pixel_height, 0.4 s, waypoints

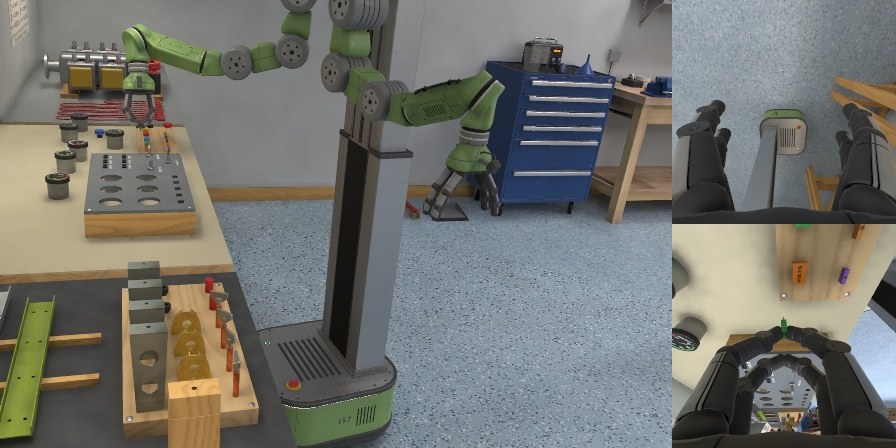R -551 517 1970, 10 94 -32, 96 0 29, 0, tips 18 -7 145, 18 8 146, -18 4 145, -18 -4 145. L 315 478 1332, 0 100 0, -92 0 -39, 126, tips 18 74 147, 18 -74 147, -18 -74 147, -18 74 147. Base. Camera 647, 3 37 93, 100 -9 0

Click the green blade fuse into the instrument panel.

R128133129499500500500t500534474i500453458m500455459r500545459 L460209169 B500500500
